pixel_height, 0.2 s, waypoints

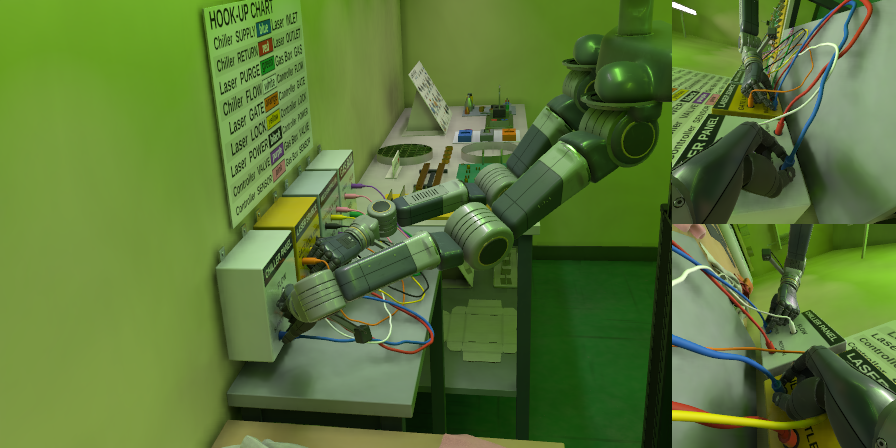R -98 645 1393, -70 68 -21, -24 -50 -83, 1, tips 17 37 124, 16 61 126, 7 45 62, -10 43 56, -22 42 51. L -140 645 1192, -57 77 27, -27 14 -95, 0, tips 17 -38 123, 16 -62 126, 7 -45 63, -10 -43 56, -22 -42 51. Base. Camera 730, -3 34 94, 100 8 0

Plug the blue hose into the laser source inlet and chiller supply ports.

R306286083500503499499t503536481i507461479m500500501r500499500l501499500 L281335082500499501499t502467483i507539479m500500500r500500500l501501500 B500500500
